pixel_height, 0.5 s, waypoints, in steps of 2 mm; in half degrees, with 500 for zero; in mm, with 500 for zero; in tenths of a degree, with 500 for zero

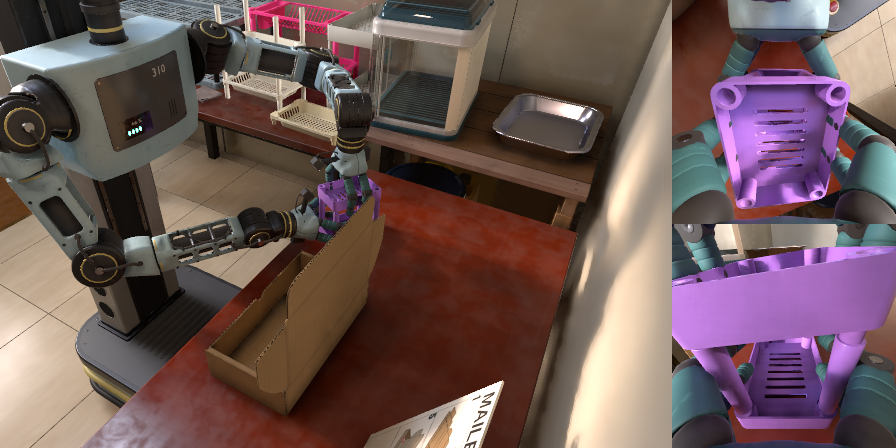R 30 692 916, 86 22 46, 46 5 -89, 68, tips 19 -43 131, 19 41 132, -19 43 130, -19 -41 131. L 38 634 924, -2 100 4, -46 -4 89, 81, tips 18 47 131, 19 -50 130, -19 -51 131, -19 47 131. Base. Camera 1352, 1 61 79, 100 -2 0

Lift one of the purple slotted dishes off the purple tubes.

R340224322501499504499t500502500i500501500m500498501r500499500 L346194362499500494484t500465495i500557485m500556487r500446485 B500500500
